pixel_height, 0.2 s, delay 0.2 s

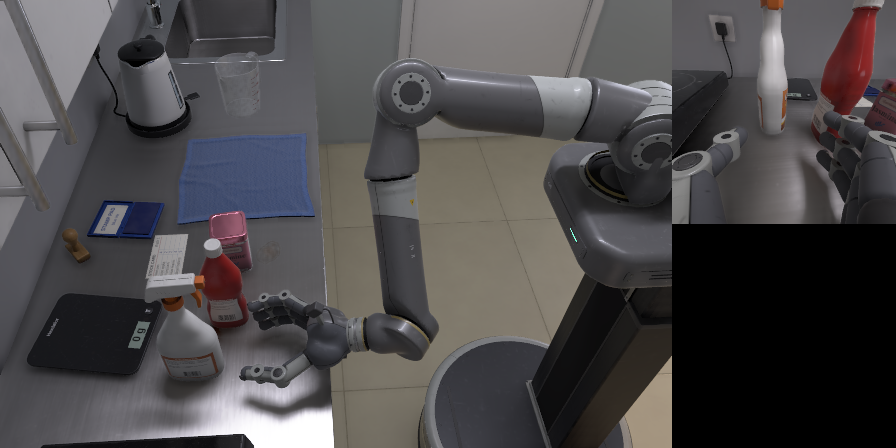R -147 900 566, -96 26 8, 8 0 100, 98, tips 0 -62 176, 30 60 178, 0 59 179, -30 59 178. Camera 963, 0 72 69, 100 1 0

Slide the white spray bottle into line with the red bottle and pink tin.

R249355062500501500501t500499500i500500500m500500500r500500500
